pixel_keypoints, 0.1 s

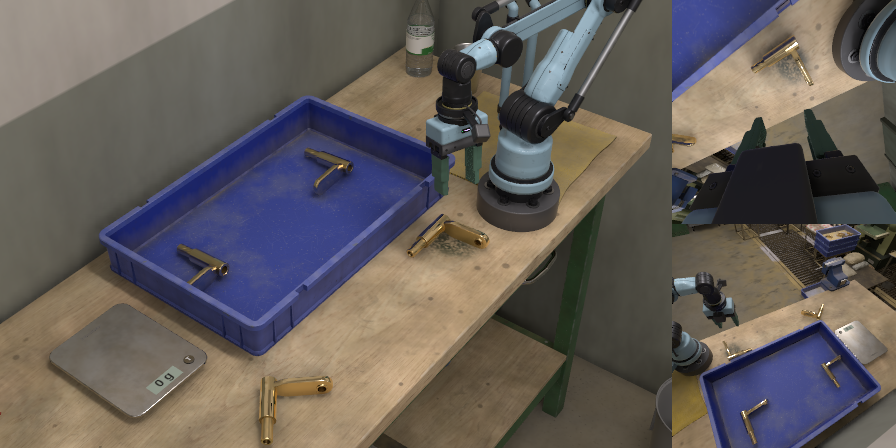R 210 -75 1725, 7 85 53, 86 -32 41, 56. Camera 1213, -1 -77 -63

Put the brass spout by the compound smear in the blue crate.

R621351511605451513635426517
